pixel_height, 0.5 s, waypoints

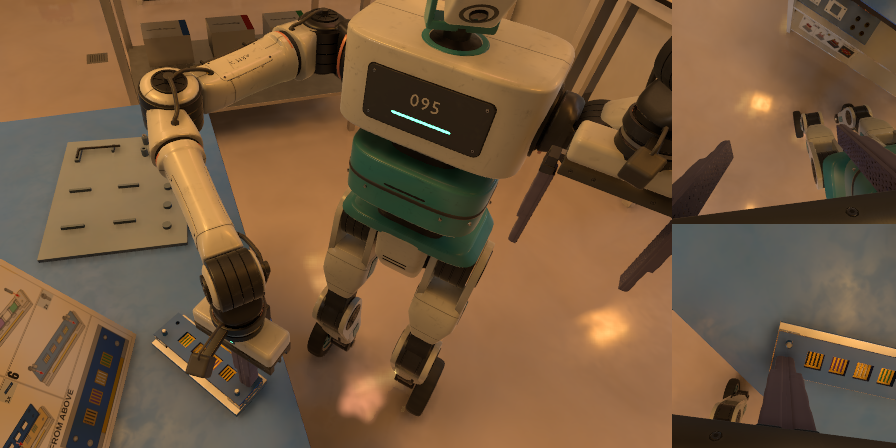R -87 700 305, 0 100 -1, -86 0 52, 0. L 330 429 360, 0 100 0, -86 0 51, 128. Base. Camera 745, 5 74 67, 100 -7 0

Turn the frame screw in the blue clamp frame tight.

R248381021501607499500 L570253314500500500500 B500500500
